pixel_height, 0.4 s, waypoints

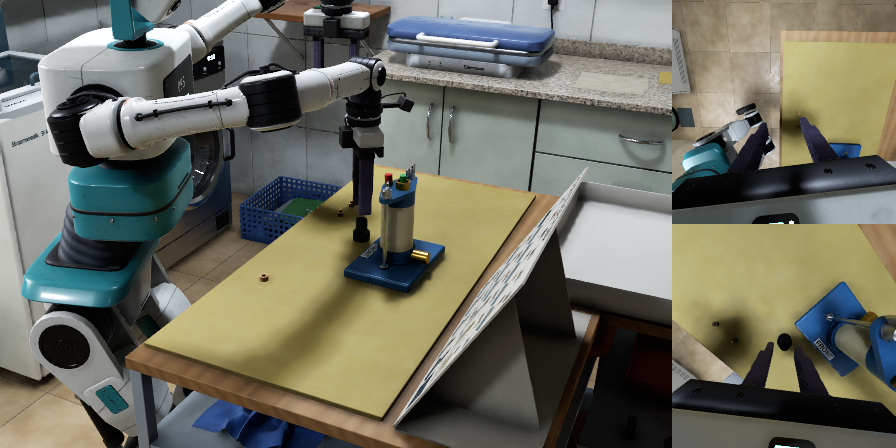R 55 628 1439, 0 100 0, 20 0 -98, 38. L 3 464 1658, 0 100 0, 96 0 -29, 60. Base. Camera 713, 0 42 91, 100 -1 0

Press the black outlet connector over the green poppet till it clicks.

R361221046500500500500 L335091249500500500500 B500500500
